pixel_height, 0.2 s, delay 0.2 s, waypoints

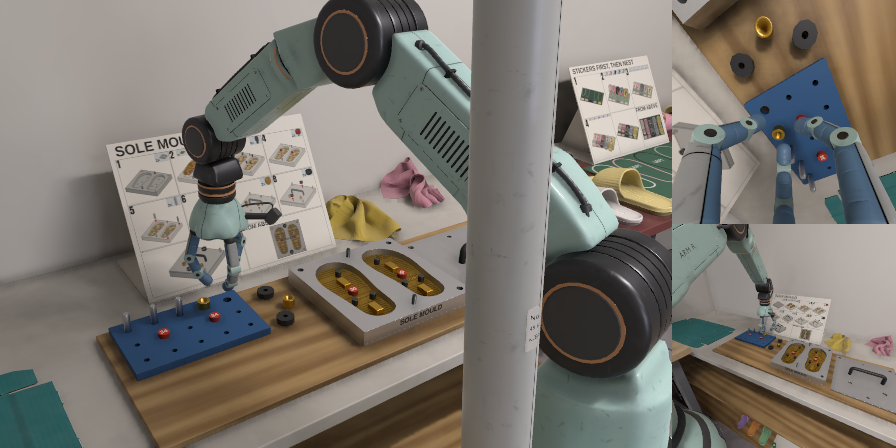R -178 564 936, 0 100 0, -42 0 -91, 35, tips 0 -32 147, 19 11 147, -20 11 147. Base. Camera 657, 1 44 90, 100 -3 0

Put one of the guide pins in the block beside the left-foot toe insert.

R199279090500501500489t500509500i497499499m504498499 B500500500
